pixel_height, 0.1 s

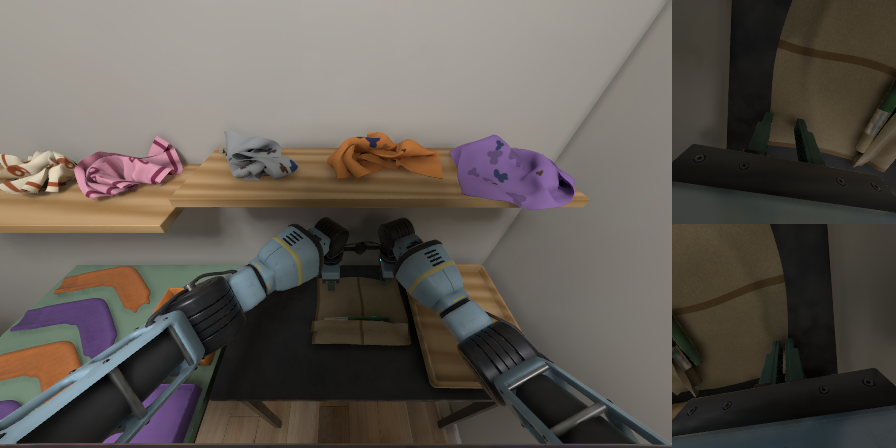R 152 607 409, 0 100 0, 2 0 100, 6. L -15 606 402, -1 100 0, 1 0 -100, 31. Base. Head 0 42. Camera 621, 0 67 74, 100 0 0

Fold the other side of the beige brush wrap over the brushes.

R383280010500500500501 L330282007500500500500 B500500500
